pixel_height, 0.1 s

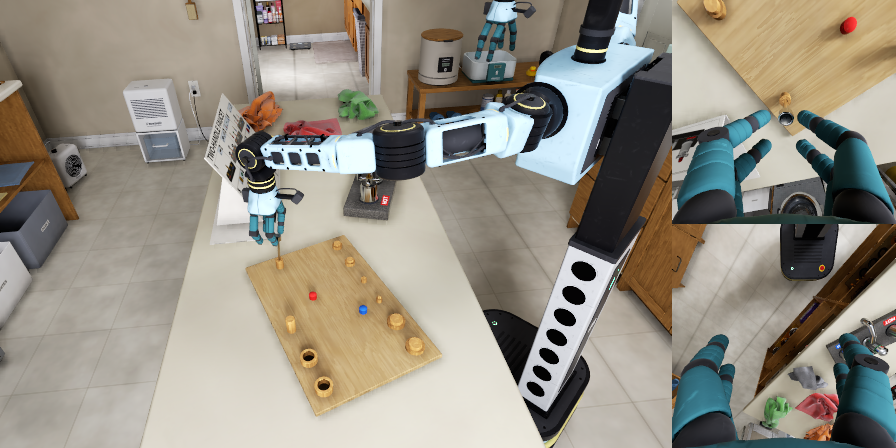R 450 398 1336, 0 100 0, -70 0 -71, 112, tips 19 -66 131, 19 66 131, -19 66 131, -19 -66 131. L -181 656 828, 0 100 0, -20 0 -98, 27, tips 18 22 131, 19 -22 131, -19 -22 131, -19 22 131. Base. Camera 767, -2 61 80, 100 4 0

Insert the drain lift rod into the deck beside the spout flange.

R495049369 L269233111500500500493t500494500i500505500m500505500r500495500 B500500500
